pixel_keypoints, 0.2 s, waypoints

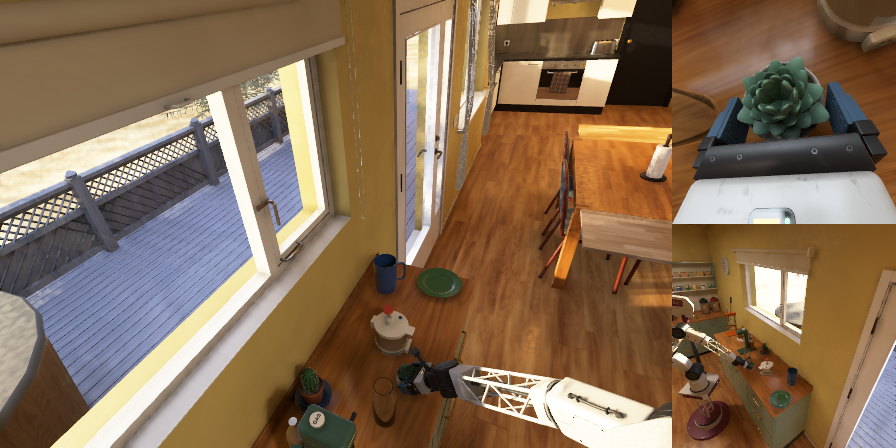R 269 562 1306, -53 32 78, 62 -49 62, 94. Camera 2142, -10 -83 -55

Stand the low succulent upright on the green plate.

R596728500567738510576716491
